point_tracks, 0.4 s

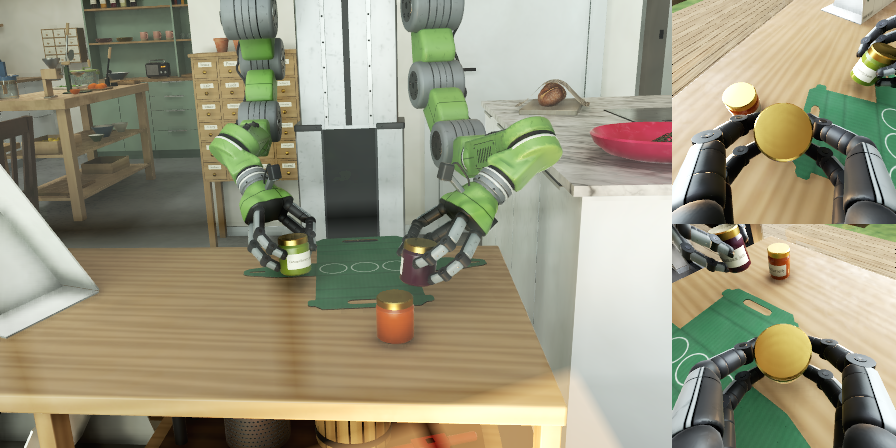R -74 52 1105, 47 78 -42, -81 19 -55, 41, tips 19 -29 146, 18 28 146, -18 29 146, -18 -30 146. L 128 59 984, -70 71 -4, -32 -26 91, 39, tips 19 27 146, 18 -28 146, -18 -31 146, -18 29 146. Base. Camera 419, -4 -96 -28
0: (262.9, 200.1, 1.155)
1: (307.0, 249.3, 1.122)
2: (276.7, 257.1, 1.088)
3: (0.019, -0.029, 0.146)
4: (0.018, 0.028, 0.146)
5: (-0.018, 0.029, 0.146)
6: (-0.018, -0.030, 0.146)
10: (471.9, 205.5, 0.989)
11: (409.9, 255.4, 1.011)
12: (426.6, 267.4, 0.957)
13: (0.019, 0.027, 0.146)
14: (0.018, -0.028, 0.146)
15: (-0.018, -0.031, 0.146)
16: (-0.018, 0.029, 0.146)
base: (0.000, 0.000, 0.000)

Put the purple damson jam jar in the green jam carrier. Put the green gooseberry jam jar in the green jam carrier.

0: (300.4, 192.3, 1.201)
1: (346.2, 237.3, 1.177)
2: (328.3, 243.7, 1.145)
3: (0.018, -0.016, 0.143)
4: (0.018, 0.008, 0.140)
5: (-0.018, 0.008, 0.140)
6: (-0.018, -0.008, 0.140)
10: (472.0, 205.1, 0.989)
11: (412.0, 256.3, 1.004)
12: (424.6, 265.4, 0.964)
13: (0.018, 0.015, 0.142)
14: (0.018, -0.011, 0.141)
15: (-0.018, -0.012, 0.141)
16: (-0.018, 0.010, 0.140)
